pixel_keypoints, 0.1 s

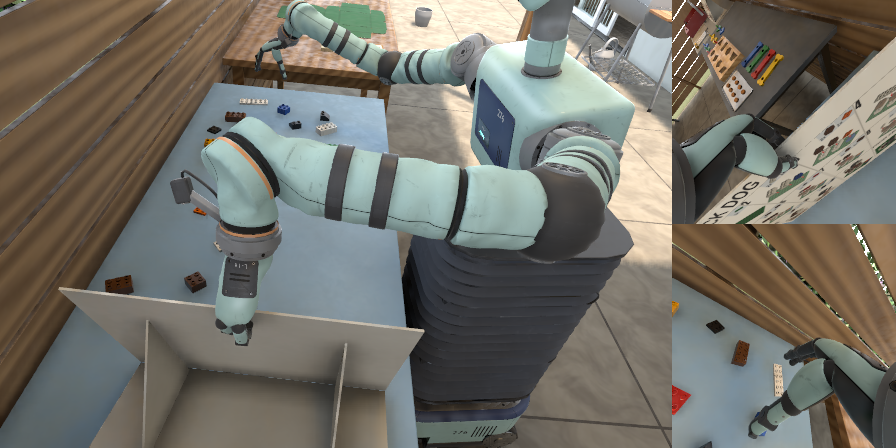R -199 -464 1355, -8 76 64, -88 -37 32, 81, tips 13 -10 103, 18 89 104, 3 90 105. L -113 113 529, -7 48 88, 6 -87 48, 0, tips 13 -35 104, 19 -44 105, 4 -45 105. Base. Camera 1448, 9 -76 -65

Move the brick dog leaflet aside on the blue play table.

R434212500t500500500i500500500m500500500 L391584498407624501404653497t503473485i497516492m500512494 B500500500
